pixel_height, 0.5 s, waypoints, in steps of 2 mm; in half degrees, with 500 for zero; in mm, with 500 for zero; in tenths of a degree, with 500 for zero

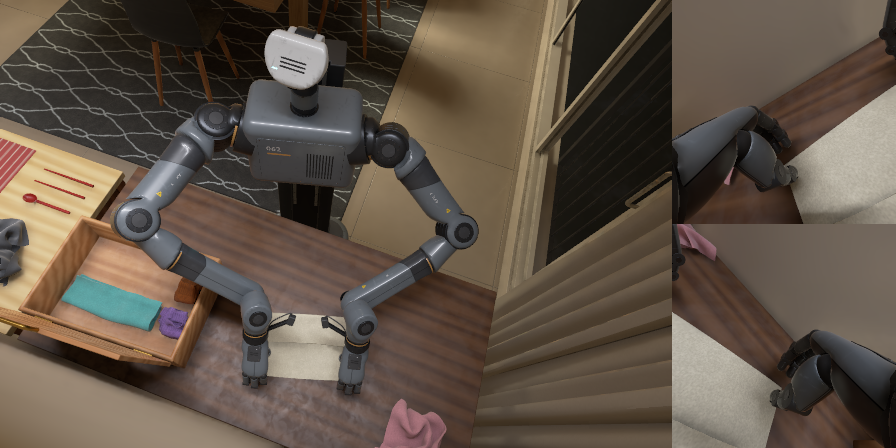R -110 1226 166, -1 100 -3, -7 -3 -100, 30, tips 17 24 124, 26 70 124, 6 70 124, -15 70 121. L 116 1228 153, -1 100 -2, 7 2 100, 30, tips 17 -24 124, 26 -70 125, 6 -70 125, -15 -70 121. Base. Camera 2074, 7 89 45, 100 -8 0

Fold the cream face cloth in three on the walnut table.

R262369410500500500499t500500500i500500500r500500500 L343375409500500500501t500500500i500500500r500500500 B500500500
